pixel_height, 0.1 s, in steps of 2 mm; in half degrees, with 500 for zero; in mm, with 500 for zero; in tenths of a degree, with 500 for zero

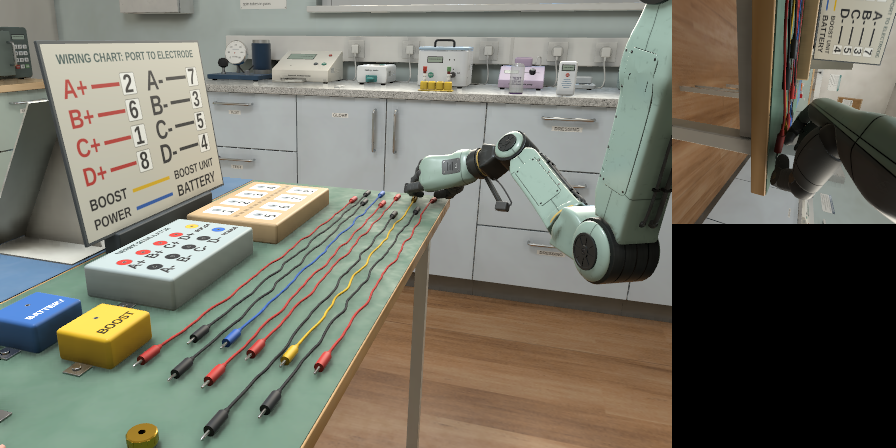R 219 352 1330, -10 55 83, -99 -9 -6, 10, tips 22 36 128, 23 77 131, 8 52 90, -13 48 80. Base. Camera 1084, 0 30 95, 100 -1 0

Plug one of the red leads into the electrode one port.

R427190371500500498503t500499500i499506503m500500500r500501500 B500500500
